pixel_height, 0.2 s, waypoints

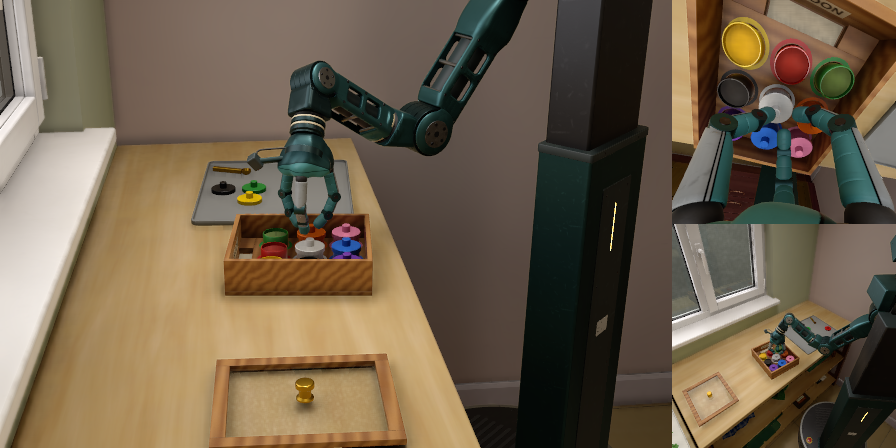R -52 623 1556, 0 100 -1, 18 1 98, 24, tips 0 -21 152, 18 10 152, -18 10 152. Base. Camera 710, 0 37 93, 100 0 0

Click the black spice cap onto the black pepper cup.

R285195103501520500501t500499500i501500500m499500500 B499500500
